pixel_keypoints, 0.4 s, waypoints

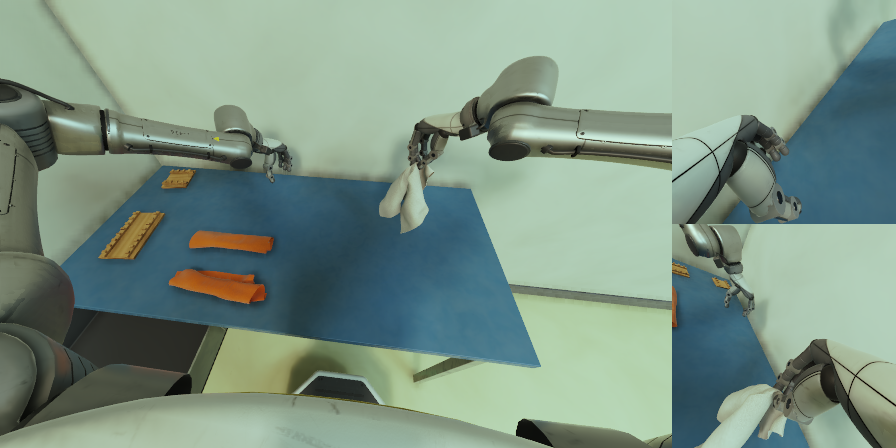R 208 -153 560, -5 58 81, -53 -70 47, 0, tips 18 45 133, 26 60 135, 7 61 135, -11 55 132. L -191 -173 763, -1 65 76, -46 67 -58, 60, tips 12 -13 134, 25 -89 136, 6 -89 135, -12 -89 131. Base. Head 6 50. Camera 739, 0 -64 -77

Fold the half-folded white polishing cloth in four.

R602338507586412502578403509t501513495i498491497m500496498r500500500 L436374505435433500451413508t499500500i500500500m500500500r500500500 B500500500 E500500
